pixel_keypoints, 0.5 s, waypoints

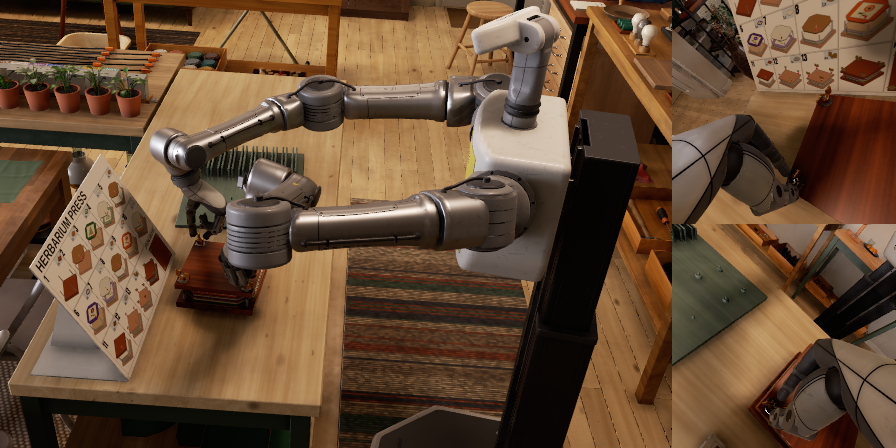R -309 19 1765, -31 81 49, 94 21 26, 4, tips 16 36 135, 17 65 136, 7 47 80, -11 43 71. L -190 113 1637, 13 69 71, 67 -59 45, 4, tips 16 -36 135, 17 -65 136, 7 -47 80, -11 -43 72. Base. Camera 1107, 6 -83 -55

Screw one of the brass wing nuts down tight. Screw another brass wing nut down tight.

R377447503359512500372515504t500500500i500499500m500500499r500500500 L400523500414572503406587500t500500500i500500500m500500500r500500501 B500500500
